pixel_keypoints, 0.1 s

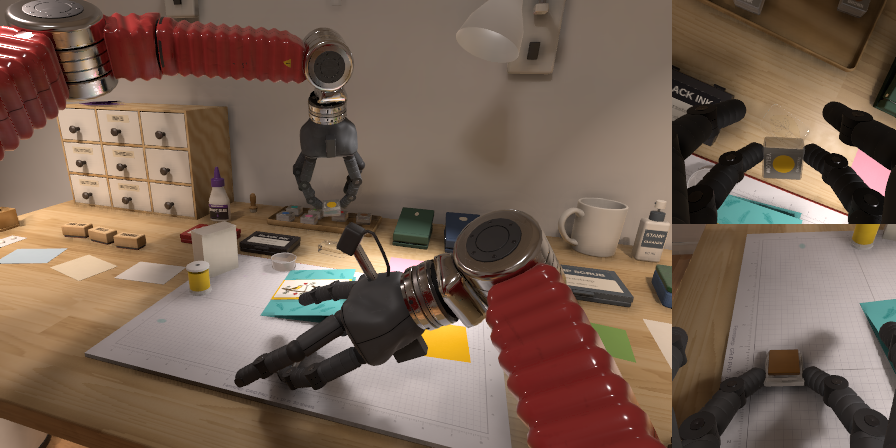R -48 130 440, -81 40 42, 31 -31 90, 126, tips 18 -74 147, 18 74 147, -18 21 150, -18 -21 150. L -11 -53 734, 2 78 63, 99 -8 7, 52, tips 18 34 146, 18 -34 146, -18 -22 150, -18 22 150. Camera 305, 2 -94 -33

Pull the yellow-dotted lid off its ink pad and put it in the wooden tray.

R551627501t500500500i500500500m500488497r500511497 L496364556520448549479448563t500500500i500501500m500512497r500488497
